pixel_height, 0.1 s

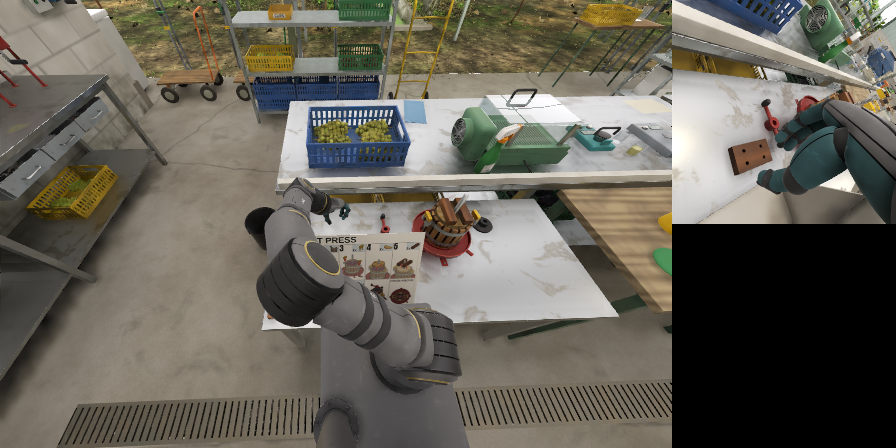R 0 598 446, 4 100 -4, 84 -1 55, 35, tips 13 15 105, 18 63 105, 3 63 106. Base. Camera 807, 0 82 58, 100 0 0

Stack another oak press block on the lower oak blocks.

R311220204497478498500t500499500i500500500m500501500 B500500500
